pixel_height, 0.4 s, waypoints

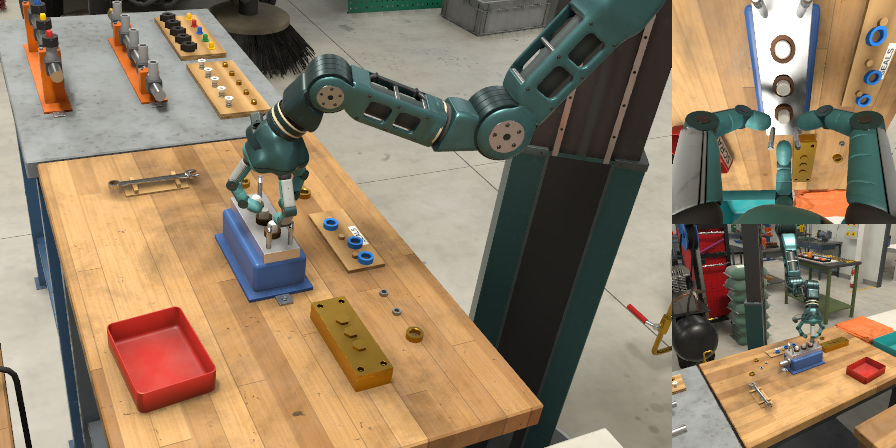R -39 683 1044, 0 100 0, 99 0 -12, 34, tips 0 -25 137, 22 13 137, -22 13 137. Base. Camera 807, 5 55 83, 100 -9 0

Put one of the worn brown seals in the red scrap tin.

R271236081500500501500t500500500i500500500m500500500 B500500500
